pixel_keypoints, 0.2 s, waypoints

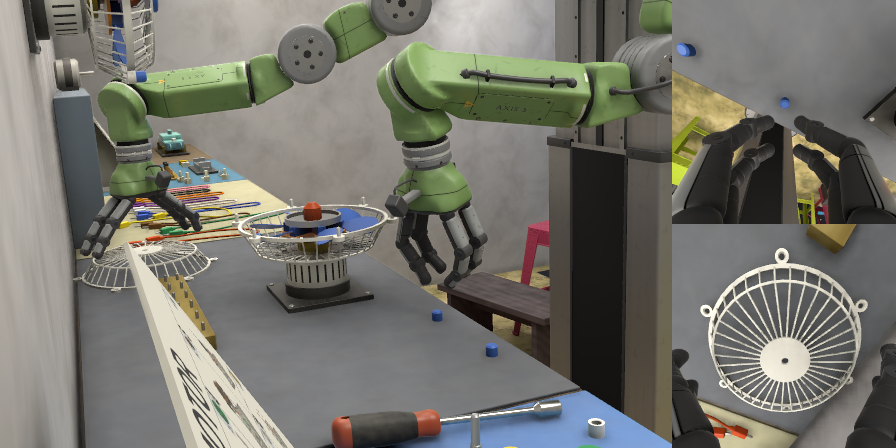R -330 38 1345, 7 97 22, -67 21 -72, 126, tips 19 -100 127, 18 102 129, -18 102 129, -18 -102 129. L 143 61 1020, 18 92 34, -75 -9 66, 21, tips 19 18 147, 18 -19 146, -18 -19 147, -18 19 146. Base. Camera 355, -7 -97 -22

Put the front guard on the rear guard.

R303446503t500499500i500500500m500500500r500500500 L594440500595566499618571501t500500500i500500500m500500500r500500500 B500500500
